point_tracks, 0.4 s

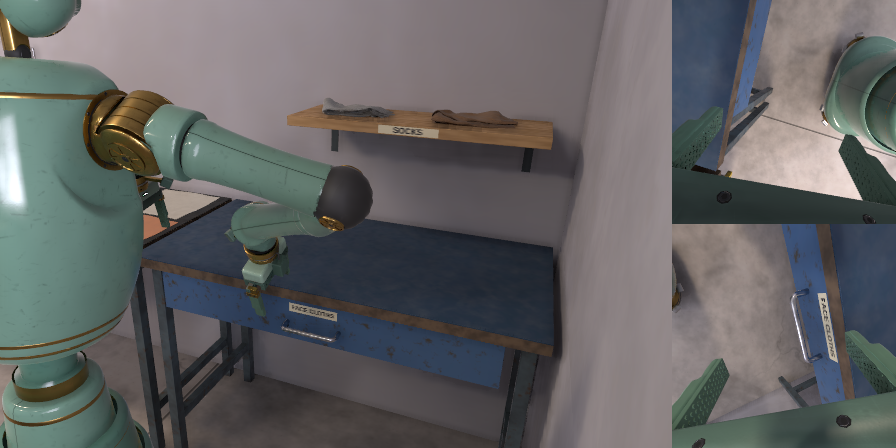R -139 144 1125, 7 70 71, 36 -68 64, 110. L -449 25 1232, 13 88 45, -32 47 -82, 110. Base. Camera 1390, 2 -93 -36
0: (262.7, 252.4, 1.040)
1: (258.5, 311.6, 1.084)
2: (284.6, 266.7, 1.166)
10: (133.9, 187.8, 1.178)
11: (131.7, 246.8, 1.179)
12: (165.0, 220.7, 1.286)
base: (0.000, 0.000, 0.000)

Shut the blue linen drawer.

0: (261.7, 228.7, 1.035)
1: (252.2, 291.4, 1.064)
2: (280.1, 252.5, 1.157)
10: (133.9, 187.7, 1.178)
11: (131.7, 246.7, 1.178)
12: (165.0, 220.6, 1.286)
